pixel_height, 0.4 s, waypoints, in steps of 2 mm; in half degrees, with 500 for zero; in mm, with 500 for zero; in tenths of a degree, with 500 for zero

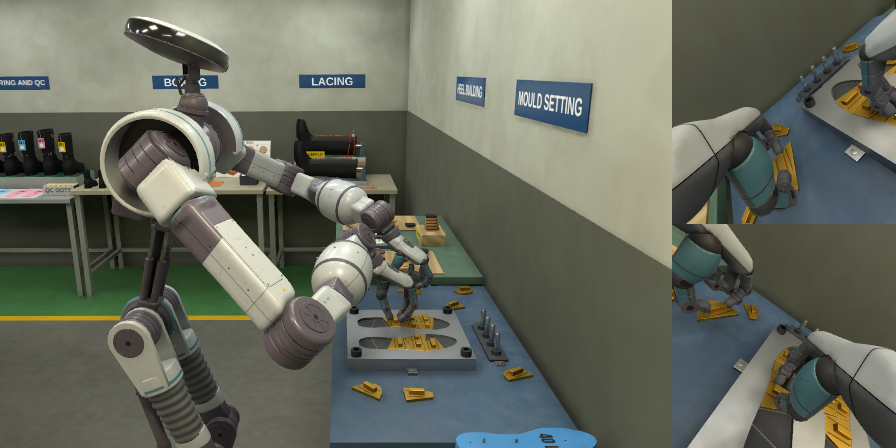R 166 673 1494, -1 100 -1, 100 1 1, 11, tips 21 42 152, 33 74 155, 8 73 155. L 236 670 1690, 0 100 -1, -97 0 26, 16, tips 24 -33 134, 26 -83 135, 8 -56 79. Base. Camera 1547, 0 26 97, 100 1 0

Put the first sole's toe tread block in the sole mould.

R395309446500500500507t500497500i500503500m500503499 L422295444495563505485t501484493i503516493m500500500 B500500500
